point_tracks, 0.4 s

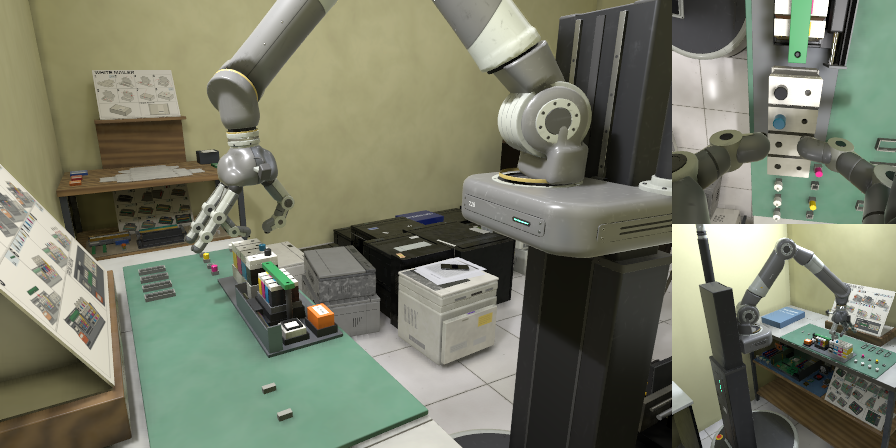R -159 18 902, 8 95 31, -88 21 -42, 24, tips 0 -25 158, 30 122 160, 0 22 160, -30 124 158. Camera 394, -3 -96 -28
0: (247.6, 173.2, 0.865)
1: (266.3, 229.6, 0.911)
2: (245.5, 234.3, 0.893)
3: (0.000, -0.025, 0.158)
4: (0.030, 0.122, 0.160)
5: (0.000, 0.022, 0.160)
6: (-0.030, 0.124, 0.158)

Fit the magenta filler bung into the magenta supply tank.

0: (217.0, 178.3, 0.923)
1: (235.1, 231.4, 0.968)
2: (214.7, 235.5, 0.950)
4: (0.030, 0.125, 0.157)
6: (-0.030, 0.124, 0.157)
